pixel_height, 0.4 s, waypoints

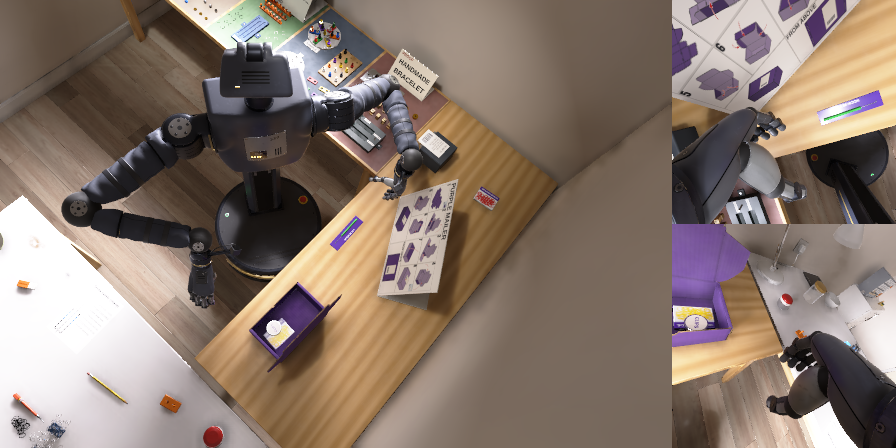R -245 1481 314, 1 100 0, -1 0 -100, 52, tips 14 13 125, 21 80 125, 3 80 125, -13 81 121, -28 83 109. L 314 1512 712, -65 73 23, -64 -68 35, 84, tips 15 3 124, 21 -96 126, 4 -96 125, -13 -97 122, -27 -95 107. Base. Camera 1683, 10 93 35, 99 -10 0

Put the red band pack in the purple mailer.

R211290202500500500499t500500500i500500500r500501500l500501500 L400164175500476479505t500503500i500497500m501497500r500497500l499495498 B500500500
